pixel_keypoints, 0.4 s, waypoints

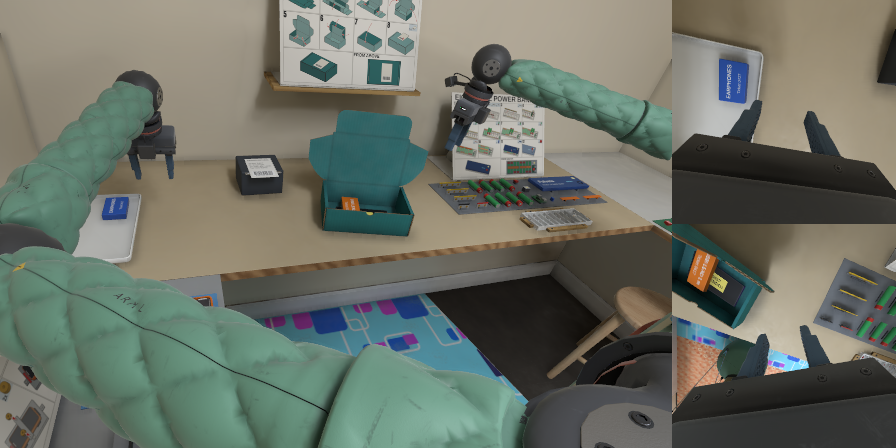R 315 -216 1057, -24 76 60, 61 -36 71, 44. L -430 -121 942, -18 67 72, 96 -5 28, 60. Base. Camera 600, 13 -82 -56

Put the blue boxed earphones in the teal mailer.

R636314499 L268372497297434496260436492 B500500500
